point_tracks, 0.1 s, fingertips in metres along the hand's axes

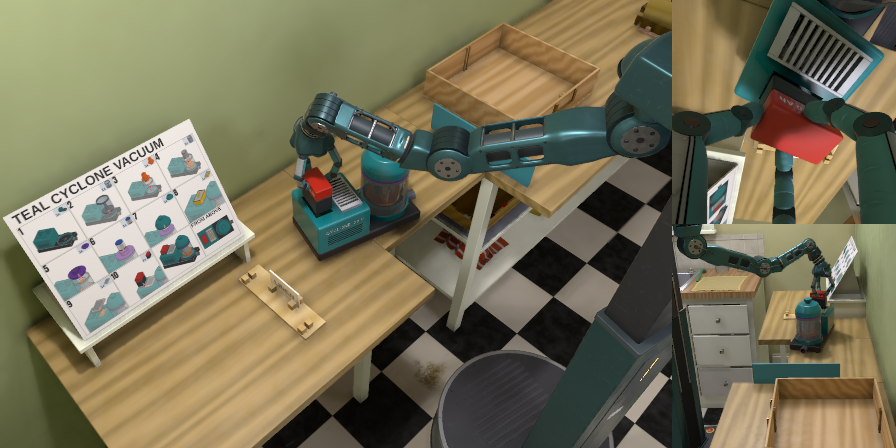R -52 -113 1469, 1 68 74, 48 64 -60, 44, tips 0 -29 151, 26 15 152, -28 16 152. Base. Camera 2096, 0 -66 -75
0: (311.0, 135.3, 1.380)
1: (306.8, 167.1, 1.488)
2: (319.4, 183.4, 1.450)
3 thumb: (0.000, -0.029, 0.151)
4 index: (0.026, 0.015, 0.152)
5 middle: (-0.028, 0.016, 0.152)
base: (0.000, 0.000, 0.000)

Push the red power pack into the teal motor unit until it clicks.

0: (311.4, 137.4, 1.385)
1: (308.6, 170.9, 1.488)
2: (318.3, 183.3, 1.459)
3 thumb: (0.001, -0.002, 0.138)
4 index: (-0.010, -0.008, 0.126)
5 middle: (0.011, -0.003, 0.127)
